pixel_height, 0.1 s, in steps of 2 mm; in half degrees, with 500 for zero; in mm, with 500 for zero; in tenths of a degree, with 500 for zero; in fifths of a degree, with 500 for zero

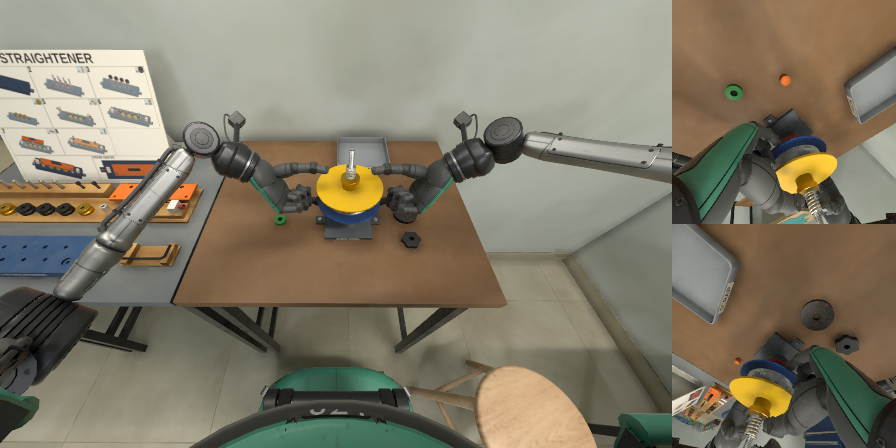R 84 339 344, -100 7 0, 7 100 -1, 49, tips 15 1 125, 15 88 127, 6 44 74, -10 40 66, -21 39 60. L -29 338 346, 100 7 1, 7 -100 1, 50, tips 15 -1 124, 15 -88 126, 7 -44 74, -10 -40 66, -21 -39 59. Base. Head 0 45. Camera 1268, 0 80 60, 100 0 0

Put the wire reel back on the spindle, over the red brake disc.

R387188463500500500502t500500500i500503499m500500500r500500500l501500500 L309187464500500501502t500500500i500496499m500500500r500500500l501500500 B500500500 E500500
